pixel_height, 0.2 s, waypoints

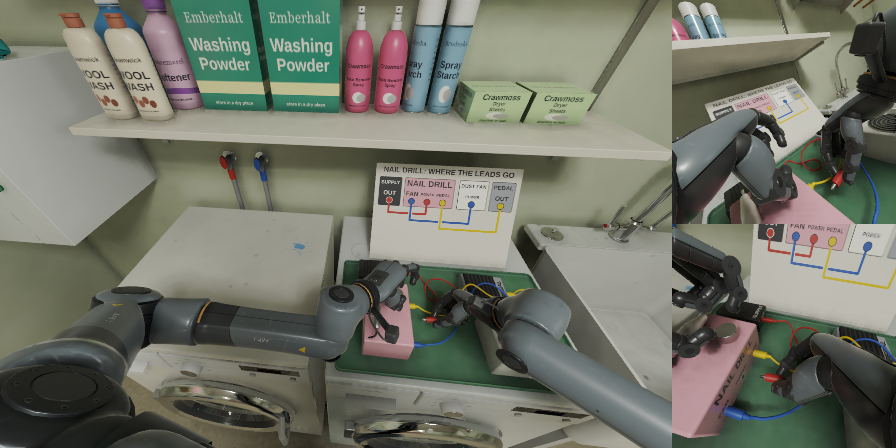R 247 575 300, -49 87 -9, 20 22 96, 0, tips 22 40 124, 25 63 123, 6 44 75, -13 41 67. L 166 504 338, 55 81 20, -42 47 -77, 15, tips 17 -25 107, 26 -68 109, 6 -44 75, -13 -41 66. Base. Camera 628, 0 66 75, 100 0 0

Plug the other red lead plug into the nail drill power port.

R438321049500500500500t503517493i499488495m500500500r500500499 L406290124500500500499t500500500i500500500m500500499r500500500 B500500500
